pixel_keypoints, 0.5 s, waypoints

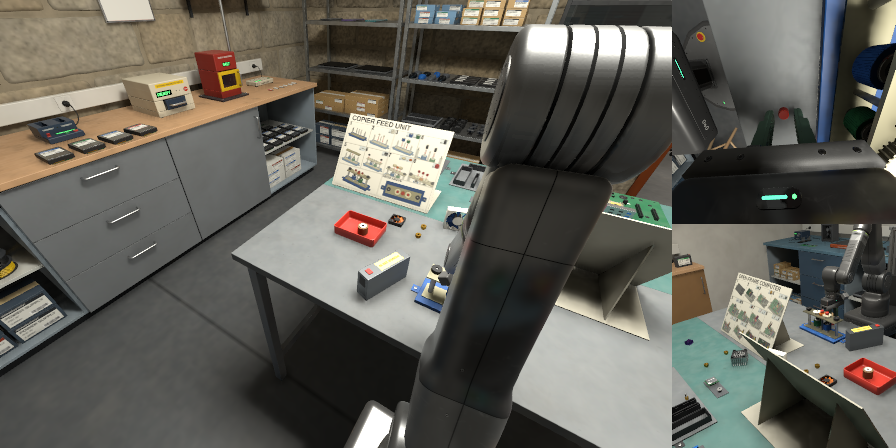R 299 259 652, 0 80 61, 53 -51 68, 28. Base. Camera 625, 0 -80 -61

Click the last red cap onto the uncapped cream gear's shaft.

R646624508628679522631668493 B500500500
